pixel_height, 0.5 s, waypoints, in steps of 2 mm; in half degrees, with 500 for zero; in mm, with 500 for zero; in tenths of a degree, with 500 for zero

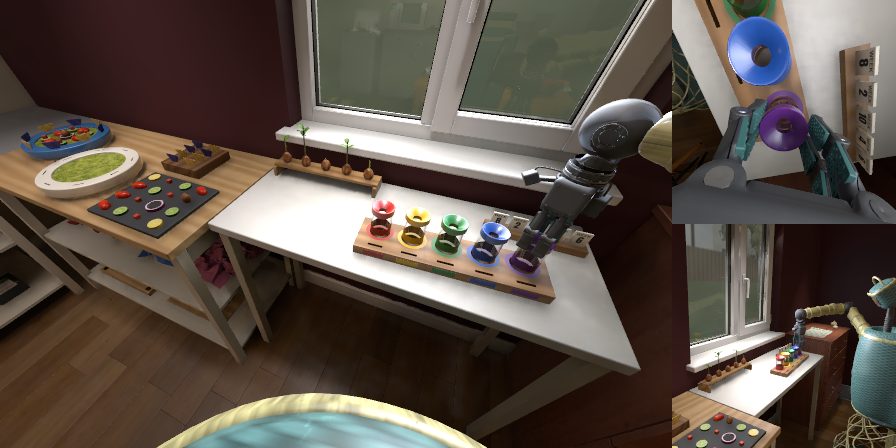R 431 386 386, 1 100 -1, 80 0 60, 55. Base. Camera 1297, 0 67 75, 100 0 0

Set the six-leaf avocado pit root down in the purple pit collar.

R540237457500500501518 B500500500
